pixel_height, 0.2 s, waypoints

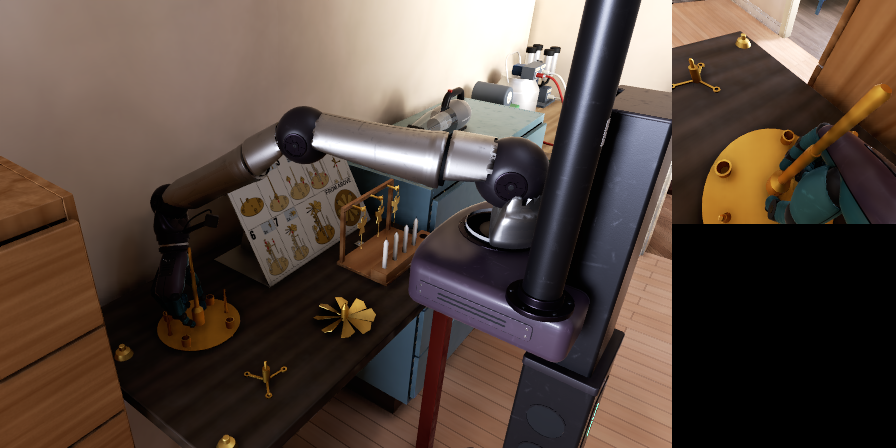R -279 709 883, 34 94 7, -27 17 -95, 19, tips 15 23 124, 15 71 125, 6 43 74, -10 41 66, -21 39 60. Base. Camera 740, 1 49 87, 100 -2 0

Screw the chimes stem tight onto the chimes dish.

R195313031500500500495t500504500i500497500m500500500r500500500l500500500 B500500500
